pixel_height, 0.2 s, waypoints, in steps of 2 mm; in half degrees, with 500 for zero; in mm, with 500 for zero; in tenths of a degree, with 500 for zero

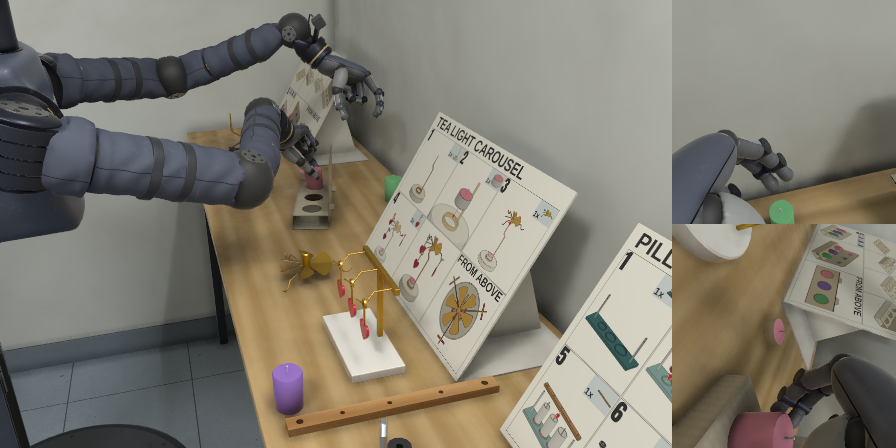R -64 503 1395, 61 79 9, -15 0 99, 33, tips 15 23 124, 23 72 126, 6 70 125, -10 42 56, -22 42 51. L 45 357 1351, 19 86 -47, -93 0 -38, 61, tips 15 -9 124, 24 -84 125, 6 -85 125, -10 -40 66, -21 -39 60. Base. Camera 1355, -1 42 91, 100 2 0

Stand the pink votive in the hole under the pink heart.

R312177417500499499486t501513497i499492499m500495499r500499501l501498501 L360111499500500500499t500500501i500500500m500500500r500500500l501500500 B500500500
